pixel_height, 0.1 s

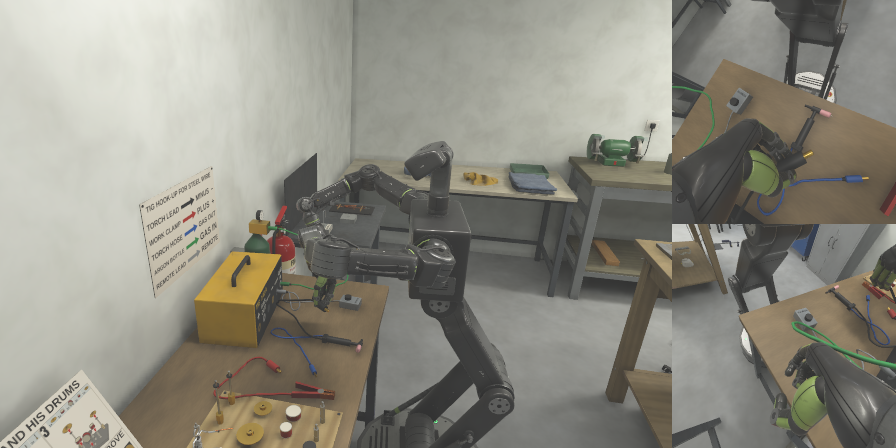R -24 832 1717, 23 91 35, 36 25 -90, 15, tips 17 26 107, 17 69 108, 6 43 74, -10 40 66, -21 39 60. L -44 797 1264, -23 86 -46, -64 -49 -60, 15, tips 15 -30 124, 21 -60 126, 4 -62 125, -12 -55 122, -27 -56 110. Base. Camera 947, 0 38 92, 100 -1 0

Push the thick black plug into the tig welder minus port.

R328251115500500500501t500499500i500500500m500500500r500500500l500500500 L319297158495532508485t502485495i500512496m500503499r500501500l500499500 B500500500
